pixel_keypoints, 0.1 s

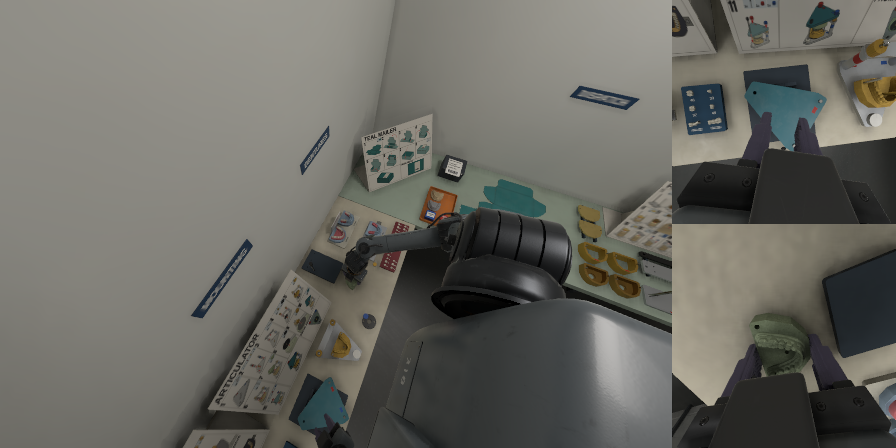R 76 237 999, 1 48 88, -81 -51 28, 61. L -36 602 666, -32 19 93, 66 -66 36, 32. Base. Camera 1018, 0 -48 -88

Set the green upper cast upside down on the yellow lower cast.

R518564495522583497509571493 L500847496493787497481812497 B500500500
